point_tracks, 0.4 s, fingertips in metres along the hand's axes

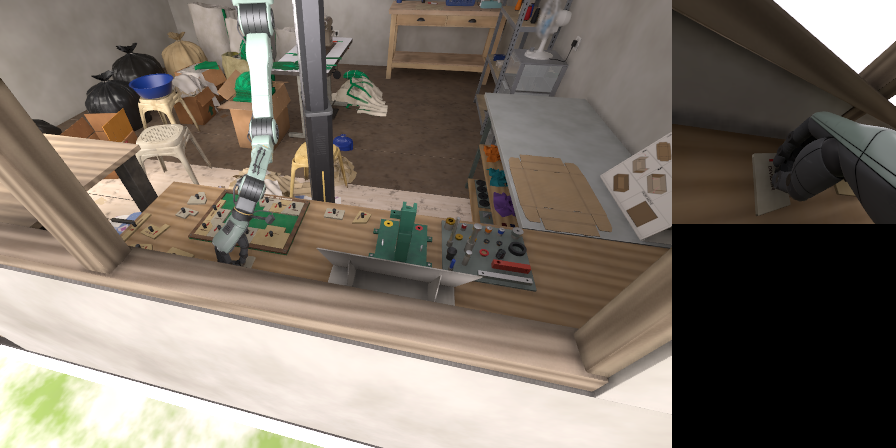R -328 127 1029, 2 71 70, -72 50 -49, 6, tips 20 43 149, 30 69 150, 8 68 150, -13 50 69. Base. Camera 886, -2 -71 -70
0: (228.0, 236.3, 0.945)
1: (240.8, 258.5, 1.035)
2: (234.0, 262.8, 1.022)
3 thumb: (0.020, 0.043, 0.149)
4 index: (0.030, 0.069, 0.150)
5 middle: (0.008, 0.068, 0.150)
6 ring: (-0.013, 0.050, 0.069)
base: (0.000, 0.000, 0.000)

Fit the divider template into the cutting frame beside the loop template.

0: (225.5, 221.3, 0.984)
1: (237.0, 244.0, 1.074)
2: (232.9, 247.7, 1.062)
3 thumb: (0.020, 0.048, 0.147)
4 index: (0.030, 0.066, 0.149)
5 middle: (0.008, 0.065, 0.149)
6 ring: (-0.013, 0.050, 0.070)
